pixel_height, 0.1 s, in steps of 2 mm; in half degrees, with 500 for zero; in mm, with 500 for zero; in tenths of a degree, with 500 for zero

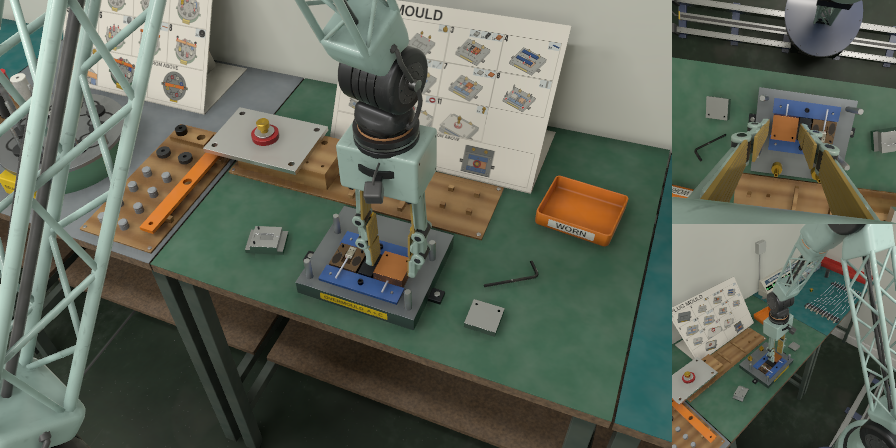R 17 815 716, 1 100 -1, -90 1 43, 59. Base. Camera 1672, -7 72 70, 100 9 0

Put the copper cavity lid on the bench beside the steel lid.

R392259422501500501500 B500500500
